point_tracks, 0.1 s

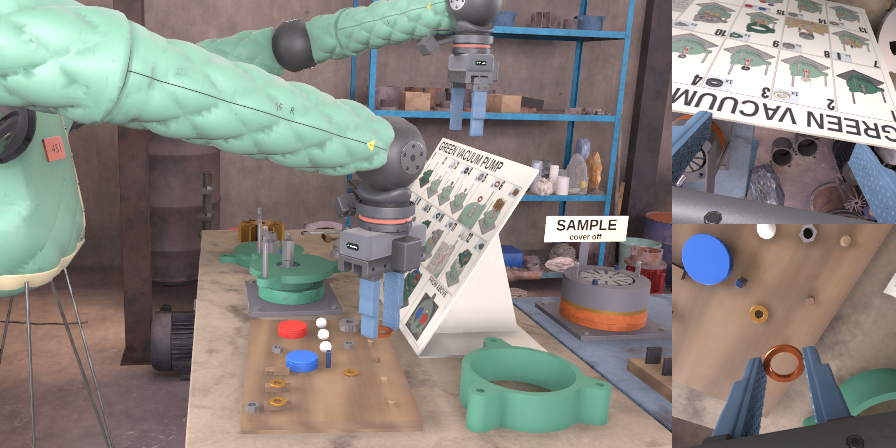R 55 121 853, -3 98 22, 69 -14 71, 31. L 224 -170 1203, -3 97 22, -11 -22 97, 110. Camera 389, 3 -98 -22
0: (383.8, 226.7, 0.827)
1: (366.0, 327.0, 0.835)
2: (392.5, 317.0, 0.871)
10: (470.0, 53.8, 1.177)
11: (454.1, 122.0, 1.266)
12: (476.3, 128.6, 1.141)

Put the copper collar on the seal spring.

0: (368.7, 195.8, 0.862)
1: (353.3, 291.9, 0.872)
2: (376.1, 284.5, 0.904)
10: (470.1, 54.0, 1.177)
11: (454.3, 122.2, 1.266)
12: (476.5, 128.7, 1.141)
